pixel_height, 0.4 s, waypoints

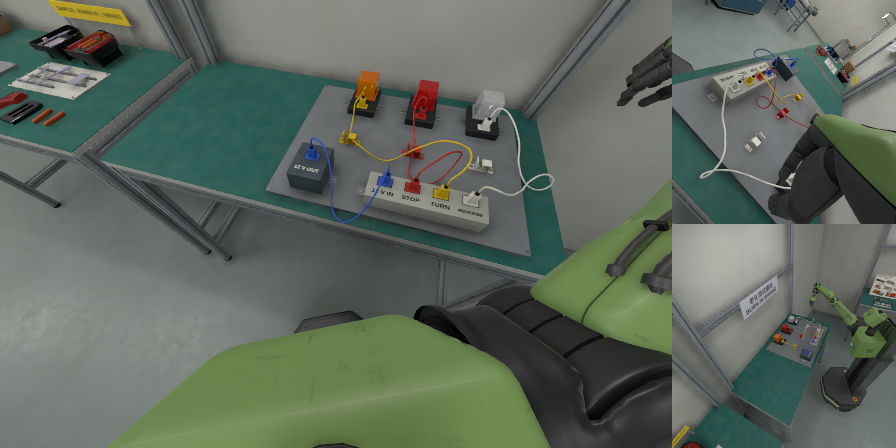R 551 245 400, 7 98 21, -99 4 14, 9, tips 15 30 124, 15 64 125, 7 43 74, -10 40 66. Base. Camera 448, 0 87 49, 100 0 0

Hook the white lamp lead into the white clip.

R547113128488502492501t500500500i500500500m500500500r500501500 B500500500
